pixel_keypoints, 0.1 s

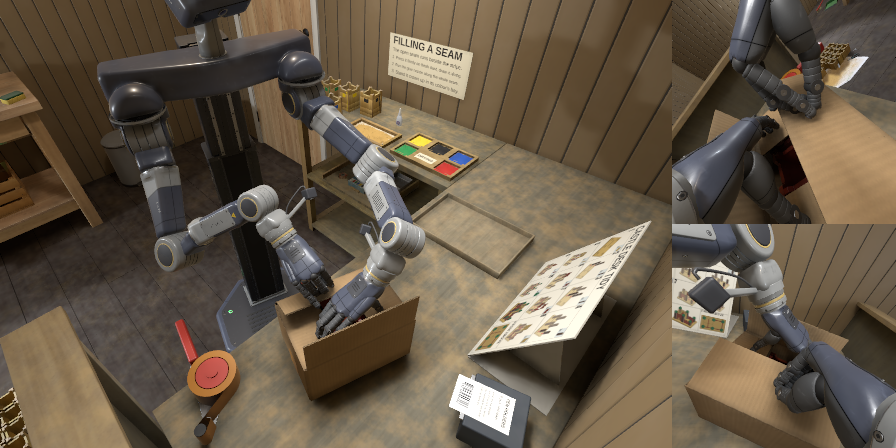R -20 135 850, 42 65 64, 42 48 -77, 0, tips 14 41 123, 21 50 125, 4 48 125, -11 46 120, -27 91 108. L 33 217 830, 7 79 61, 91 -30 30, 96, tips 15 25 115, 21 -119 116, 4 -120 117, -13 -120 114, -28 -116 93. Base. Camera 862, -3 -74 -67

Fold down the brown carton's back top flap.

R464546502486588505491599499t501502499i500499500m500501501r499504502l500499500 L512591503538631503491661503t501500500i501500500m500501501r500500500l500500500
